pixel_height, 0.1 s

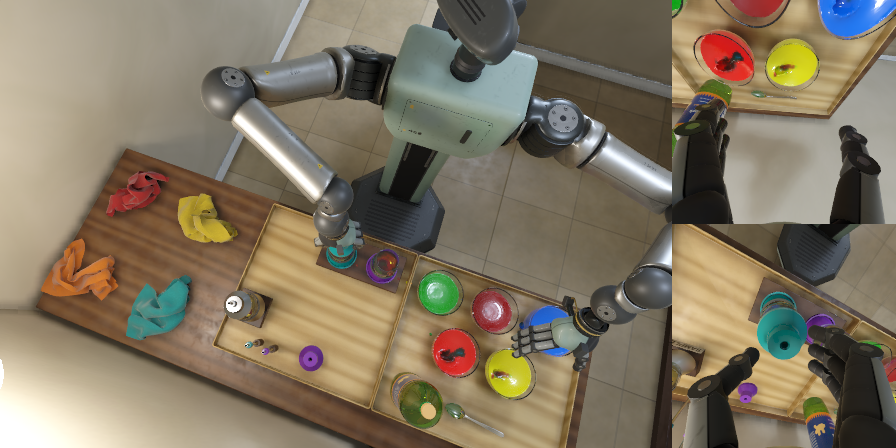R 5 987 223, 9 100 2, 98 -9 18, 56, tips 0 -38 145, 23 36 147, 0 36 147, -23 36 146. L 508 949 -72, -16 87 -47, 95 0 -33, 126, tips 0 75 145, 23 -74 147, 0 -74 146, -23 -74 147. Base. Camera 1232, -1 96 27, 100 1 0

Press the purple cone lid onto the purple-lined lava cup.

R336254244495503500506t500496500i500504500m500504500r500504500 L547355283500500500499t500499500i500500500m500500500r500501500 B500500500
